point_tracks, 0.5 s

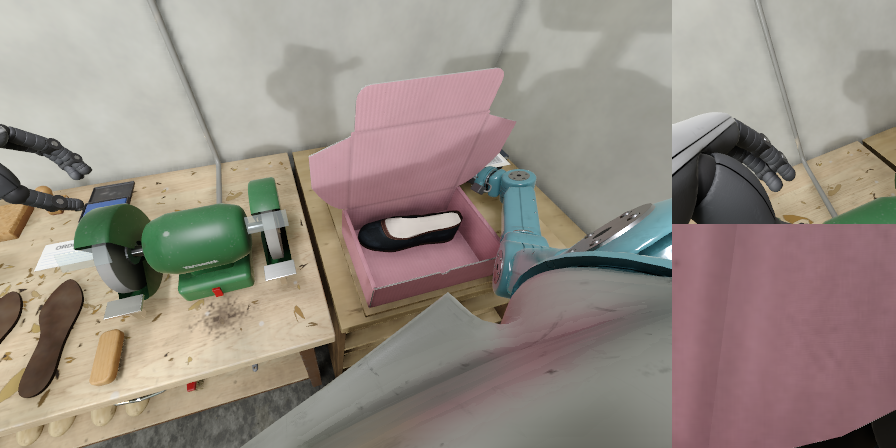R 274 -141 799, -64 23 74, -6 -97 24, 65, tips 15 7 124, 21 87 126, 4 87 125. L -346 -51 367, 39 31 86, 31 84 -44, 41, tips 15 -19 124, 21 -75 126, 4 -75 125. Base. Head -34 52. Camera 582, 0 -62 -78
0: (472.1, 157.2, 0.710)
1: (432.4, 187.8, 0.788)
2: (428.2, 160.4, 0.809)
3: (0.015, 0.007, 0.124)
4: (0.021, 0.087, 0.126)
5: (0.004, 0.087, 0.125)
10: (-81.0, 129.4, 0.263)
11: (69.8, 203.2, 0.353)
12: (75.1, 166.8, 0.380)
13: (0.015, -0.019, 0.124)
14: (0.021, -0.075, 0.126)
15: (0.004, -0.075, 0.125)
base: (0.000, 0.000, 0.000)
head: (-0.599, 0.902)

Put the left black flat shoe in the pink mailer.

0: (471.7, 157.7, 0.711)
1: (431.6, 184.6, 0.792)
2: (428.4, 164.3, 0.807)
3: (0.015, 0.020, 0.124)
4: (0.021, 0.074, 0.126)
5: (0.004, 0.082, 0.125)
10: (-80.6, 129.4, 0.263)
11: (70.0, 203.3, 0.353)
12: (75.2, 166.7, 0.381)
15: (0.004, -0.076, 0.125)
